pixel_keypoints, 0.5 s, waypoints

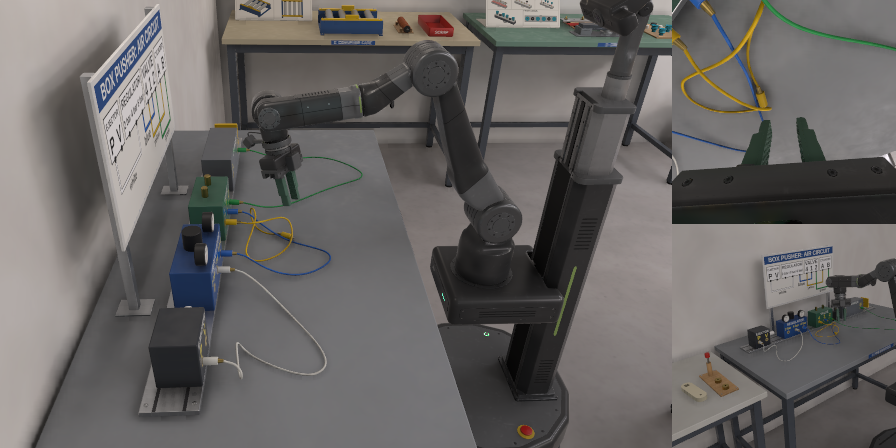R -111 -64 1408, 19 89 41, 47 -46 76, 29. Base. Camera 791, 3 -85 -53

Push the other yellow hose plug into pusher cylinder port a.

R447413529454486528463473528 B500500500
